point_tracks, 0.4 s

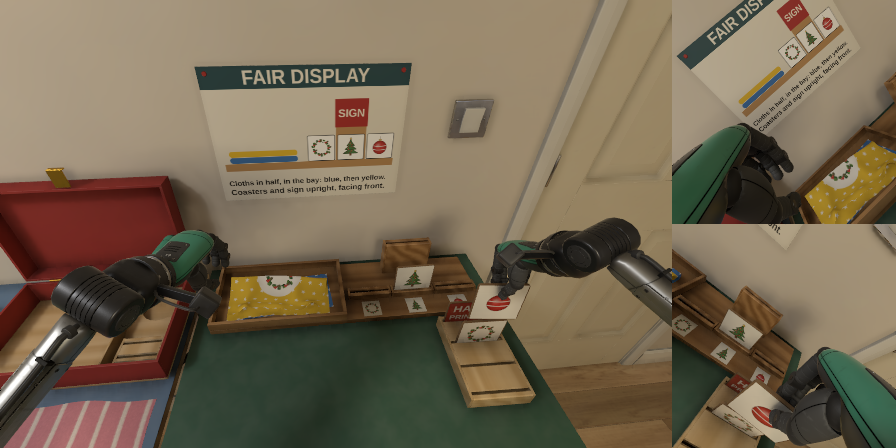R 310 121 607, 0 80 60, -9 -59 80, 0, tips 15 36 125, 20 52 126, 4 51 124, -13 49 122, -28 49 110. L -204 83 556, 6 47 88, -15 88 -46, 22, tips 15 -29 124, 21 -66 126, 4 -65 126, -13 -66 122, -27 -68 109. Base. Head -6 35. Camera 659, 0 -80 -60
0: (521.8, 238.2, 0.535)
1: (502.6, 291.9, 0.599)
2: (497.2, 283.7, 0.615)
3: (0.015, 0.036, 0.125)
4: (0.020, 0.052, 0.126)
5: (0.004, 0.051, 0.124)
6: (-0.013, 0.049, 0.122)
7: (-0.028, 0.049, 0.110)
10: (183.0, 241.7, 0.451)
11: (212.3, 282.7, 0.546)
12: (220.1, 259.7, 0.566)
13: (0.015, -0.029, 0.124)
14: (0.021, -0.066, 0.126)
15: (0.004, -0.065, 0.126)
16: (-0.013, -0.066, 0.122)
17: (-0.027, -0.068, 0.109)
base: (0.000, 0.000, 0.000)
head: (-0.100, 0.619)

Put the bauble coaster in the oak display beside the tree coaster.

0: (493.0, 215.4, 0.626)
1: (478.8, 263.5, 0.691)
2: (474.3, 257.1, 0.707)
3: (0.016, 0.046, 0.122)
4: (0.020, 0.046, 0.124)
5: (0.004, 0.050, 0.124)
6: (-0.012, 0.047, 0.122)
7: (-0.028, 0.049, 0.109)
10: (183.1, 241.5, 0.452)
11: (212.4, 282.6, 0.547)
12: (220.2, 259.6, 0.567)
13: (0.015, -0.028, 0.124)
14: (0.021, -0.066, 0.125)
15: (0.004, -0.066, 0.126)
16: (-0.012, -0.065, 0.122)
